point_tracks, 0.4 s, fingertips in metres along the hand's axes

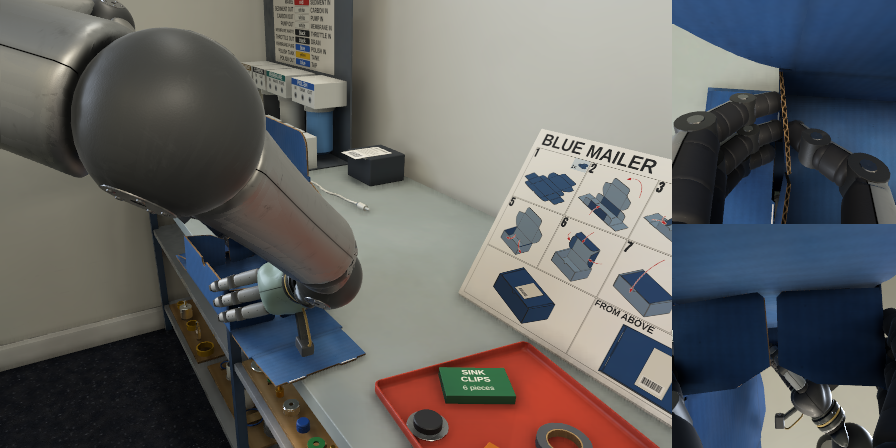R -102 100 838, -41 18 90, -88 18 -43, 126, tips 0 -89 137, 23 76 145, 0 77 144, -23 78 144. L -178 24 1022, 51 63 59, 50 35 -80, 0, tips 0 9 142, 23 -10 144, 0 -7 144, -23 -13 142. Base. Camera 1265, 0 -92 -39
0: (294.8, 282.2, 0.730)
1: (311.1, 277.6, 0.869)
2: (221.9, 300.1, 0.806)
3 thumb: (0.000, -0.089, 0.137)
4 index: (0.023, 0.076, 0.145)
5 middle: (0.000, 0.077, 0.144)
6 ring: (-0.023, 0.078, 0.144)
10: (197.9, 193.6, 0.952)
11: (241.8, 238.0, 1.014)
12: (238.0, 234.1, 1.030)
13 thumb: (0.000, 0.009, 0.142)
14 index: (0.023, -0.010, 0.144)
15 middle: (0.000, -0.007, 0.144)
16 ring: (-0.023, -0.013, 0.142)
base: (0.000, 0.000, 0.000)

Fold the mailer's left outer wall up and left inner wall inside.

0: (294.7, 282.6, 0.731)
1: (310.9, 277.9, 0.871)
2: (221.8, 300.6, 0.807)
3 thumb: (0.000, -0.077, 0.143)
4 index: (0.023, 0.066, 0.148)
5 middle: (0.000, 0.069, 0.148)
6 ring: (-0.023, 0.072, 0.146)
10: (196.7, 192.7, 0.955)
11: (240.7, 237.0, 1.017)
12: (236.9, 233.2, 1.033)
13 thumb: (0.000, -0.011, 0.130)
14 index: (0.023, -0.001, 0.141)
15 middle: (0.000, -0.002, 0.141)
16 ring: (-0.023, -0.003, 0.141)
